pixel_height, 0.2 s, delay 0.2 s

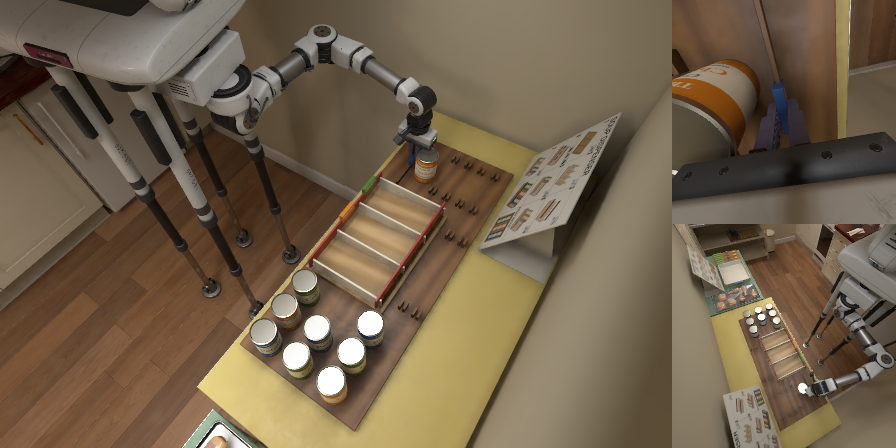R 187 1049 949, 0 100 0, -82 0 58, 11. Base. Camera 1093, -5 83 55, 100 6 0

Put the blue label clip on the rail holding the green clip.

R415140110500500500489
